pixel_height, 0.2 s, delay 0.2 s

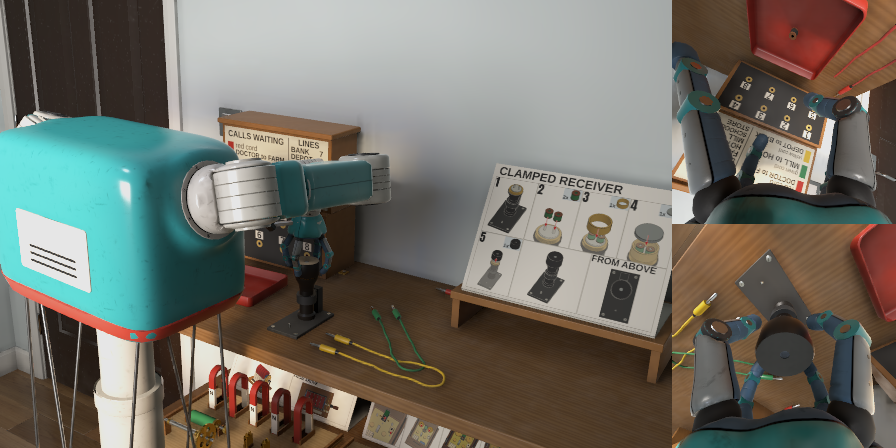R -57 664 1679, -1 100 1, 42 0 91, 67, tips 0 -40 123, 40 0 123, 0 40 123, -40 0 123. L -284 598 1834, 44 75 50, -67 64 -37, 60, tips 0 37 123, 95 0 110, 0 -37 123, -95 0 110. Base. Camera 800, 0 32 95, 100 -1 0

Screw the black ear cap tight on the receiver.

R305265136501425500488t500507500i495500500m500492500r508500500 L214215202500500500501t500500500i501500499m500500500r498500499 B500500500
